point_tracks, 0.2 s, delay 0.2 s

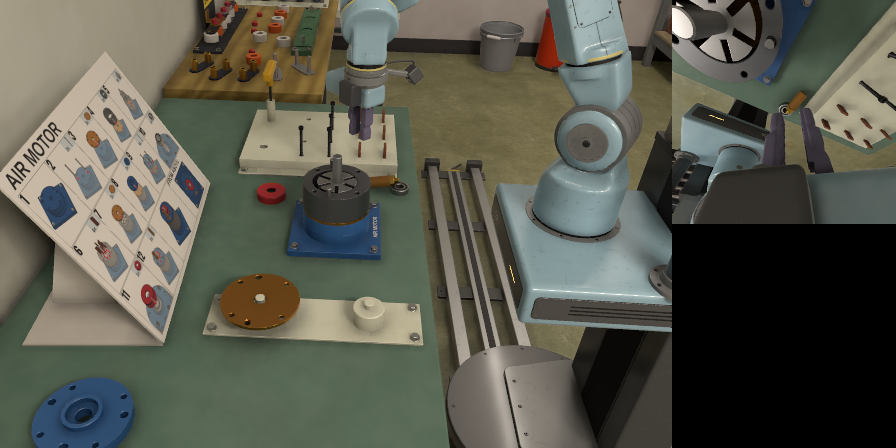R 46 -156 996, -2 81 58, -64 -45 62, 17. Base. Camera 574, 2 -81 -58
0: (365.5, 60.8, 0.927)
1: (369.6, 134.2, 0.985)
2: (355.0, 126.4, 1.008)
base: (0.000, 0.000, 0.000)

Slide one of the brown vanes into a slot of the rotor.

0: (382.1, 65.9, 1.013)
1: (387.5, 131.4, 1.077)
2: (368.7, 127.6, 1.088)
